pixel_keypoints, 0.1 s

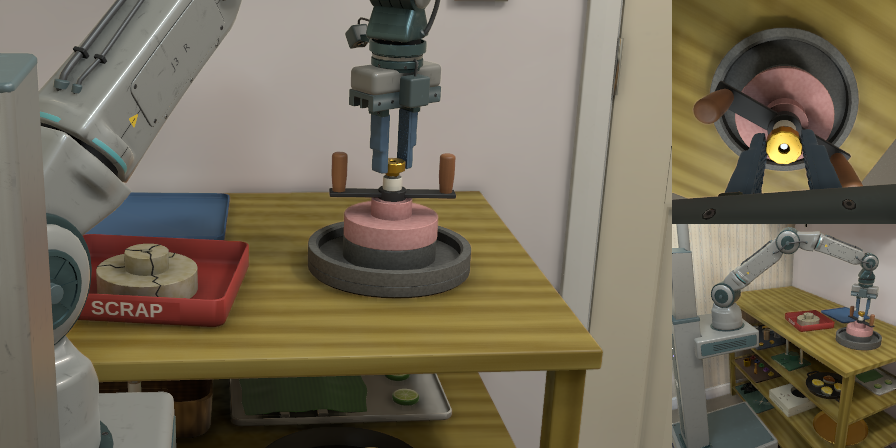R 71 -80 1410, -3 95 32, 78 -18 59, 30. Base. Camera 519, 2 -95 -32

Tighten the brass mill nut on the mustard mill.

R560265499548405509563405490 B500500500
